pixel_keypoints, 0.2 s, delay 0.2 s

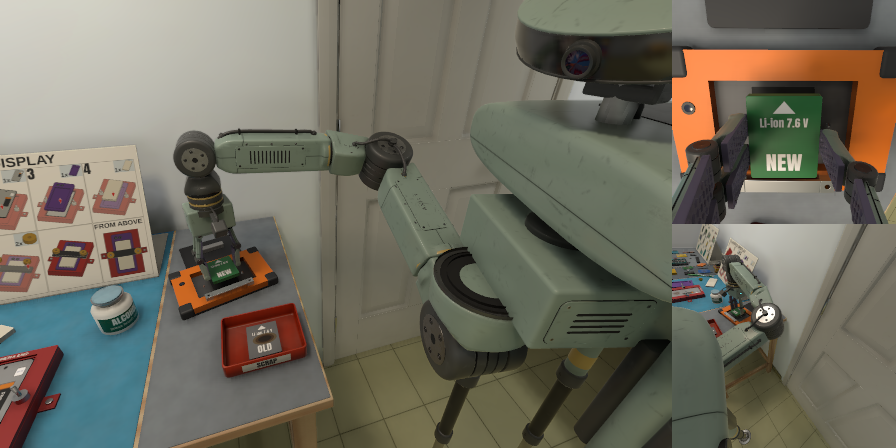R -251 85 699, -1 85 52, 84 -28 47, 55. Base. Camera 495, 1 -85 -52

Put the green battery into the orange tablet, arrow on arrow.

R374489503370567507399552499 B500500500
